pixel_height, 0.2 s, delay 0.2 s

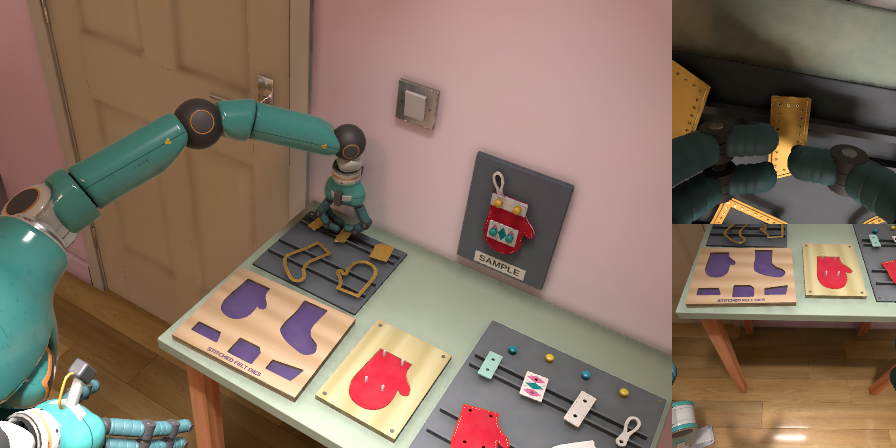R -219 766 549, 44 60 67, 86 -6 -51, 126, tips 0 -75 146, 12 74 147, -12 74 147. L 61 1031 1224, 1 100 2, 90 0 -44, 5, tips 0 11 127, 12 -11 129, -12 -11 129. Base. Camera 1053, 3 64 77, 100 -4 0

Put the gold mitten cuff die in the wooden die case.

R132410287 L342230022500500500520t500511503i500491502m500491502 B500500500
